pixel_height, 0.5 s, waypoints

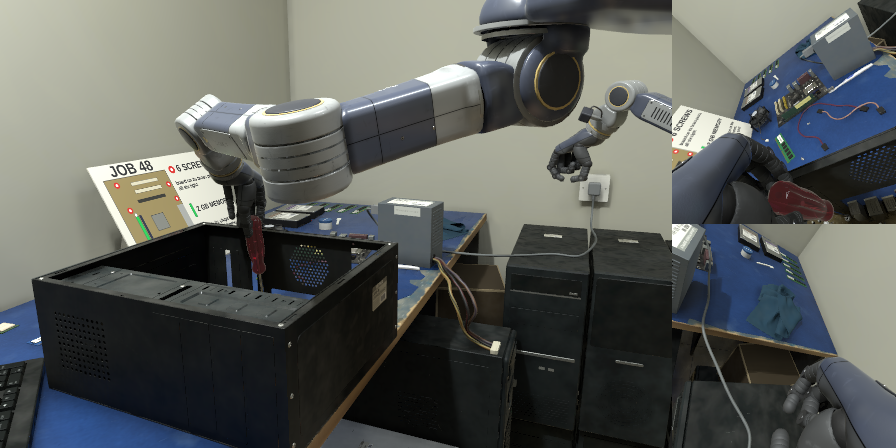R 563 219 1285, 0 100 0, -54 0 84, 8, tips 18 31 106, 18 63 108, 7 43 74, -10 40 66, -22 39 60. L -156 227 930, 0 99 15, -18 15 -97, 22, tips 15 -29 124, 20 -69 125, 3 -65 125, -13 -62 121, -28 -65 109. Base. Camera 411, 0 24 97, 100 2 0

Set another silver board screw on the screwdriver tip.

R567182192500500500501t500500500i499500500m499500500r500500499l500500500 L250226183505597512485t504464484i499528489m502510495r500500500l500499500 B500500500
